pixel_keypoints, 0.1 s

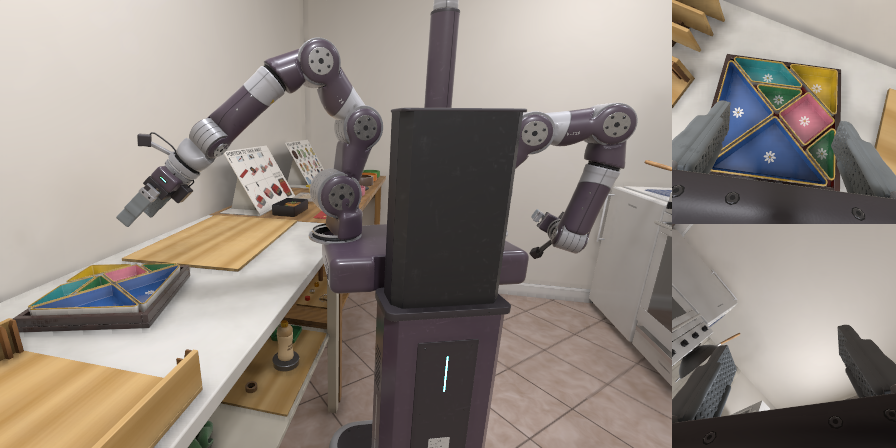R 661 -3 1088, 37 -17 91, -82 -52 23, 94. L -420 -22 759, -71 69 9, -6 -20 98, 94. Base. Camera 382, 0 -96 -27

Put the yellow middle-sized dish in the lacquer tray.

R722508500732512500696483500 L345418487319473487294485485 B500500500
